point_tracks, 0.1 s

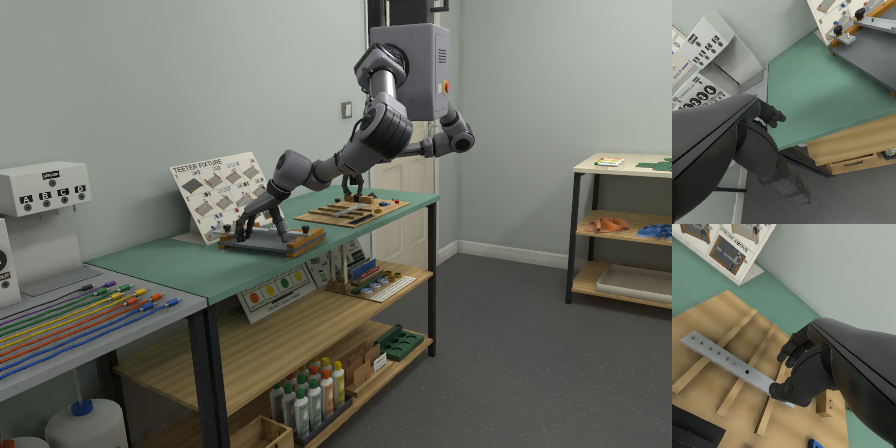R 70 -125 2218, 4 96 26, -81 -12 57, 32, tips 15 23 124, 23 71 126, 5 70 125, -11 40 66, -27 37 59. L -193 36 1477, 4 97 26, 94 5 -35, 96, tips 15 12 123, 26 -105 124, 5 -106 125, -16 -106 122, -40 -102 103. Base. Camera 541, -4 -97 -26
0: (351.3, 162.6, 2.186)
1: (357.8, 192.6, 2.203)
2: (347.0, 191.5, 2.233)
3: (0.015, 0.023, 0.124)
4: (0.023, 0.071, 0.126)
5: (0.005, 0.070, 0.125)
6: (-0.011, 0.040, 0.066)
7: (-0.027, 0.037, 0.059)
10: (259.9, 192.8, 1.446)
11: (282.8, 237.7, 1.457)
12: (244.4, 235.1, 1.497)
13: (0.015, 0.012, 0.123)
14: (0.026, -0.105, 0.124)
15: (0.005, -0.106, 0.125)
16: (-0.016, -0.106, 0.122)
17: (-0.040, -0.102, 0.103)
base: (0.000, 0.000, 0.000)

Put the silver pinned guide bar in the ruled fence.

0: (351.1, 170.5, 2.189)
1: (357.5, 200.4, 2.206)
2: (346.8, 199.1, 2.235)
6: (-0.012, 0.040, 0.066)
10: (259.8, 192.7, 1.447)
11: (282.7, 237.6, 1.458)
12: (244.3, 235.0, 1.498)
